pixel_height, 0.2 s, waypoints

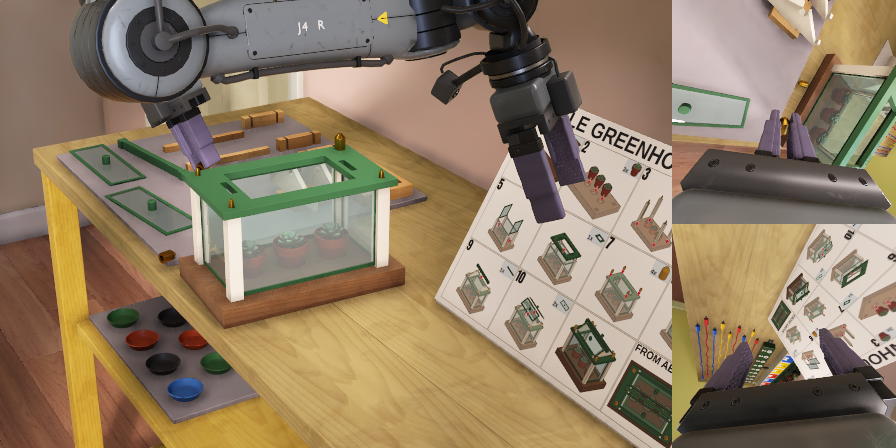R 228 427 1012, 35 92 -15, 39 0 92, 94. L -192 569 1465, 44 87 -22, 65 -48 -59, 15. Base. Camera 688, 0 42 91, 100 0 0

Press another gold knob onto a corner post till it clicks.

R559189261 L200150138509521479485
